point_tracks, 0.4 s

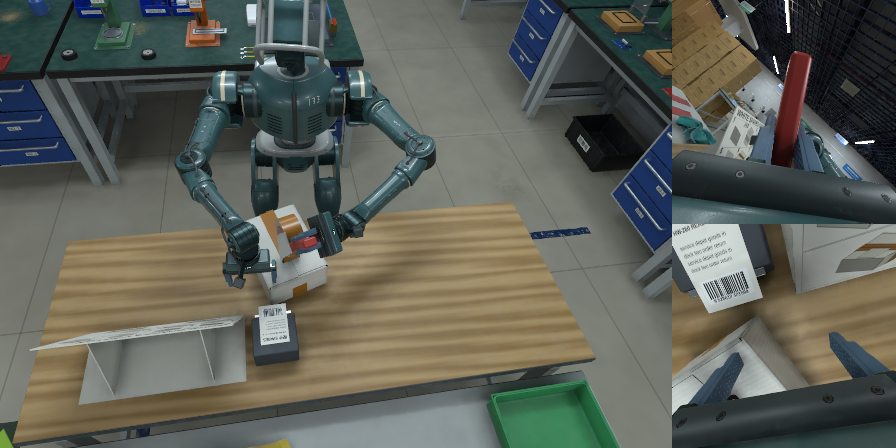R -236 158 1194, -6 60 80, -99 7 -12, 110. L -92 52 1043, -66 25 -71, -33 -95 -3, 22. Base. Camera 1167, 5 -61 -79
0: (246.6, 256.0, 1.099)
1: (274.5, 277.2, 1.202)
2: (227.8, 281.0, 1.186)
10: (330.1, 231.3, 1.128)
11: (294.8, 236.1, 1.042)
12: (300.4, 252.1, 1.044)
base: (0.000, 0.000, 0.000)

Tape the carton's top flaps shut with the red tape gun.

0: (247.6, 257.3, 1.103)
1: (274.8, 278.3, 1.207)
2: (228.1, 281.7, 1.190)
10: (338.0, 248.2, 1.114)
11: (305.5, 262.1, 1.028)
12: (307.9, 269.8, 1.032)
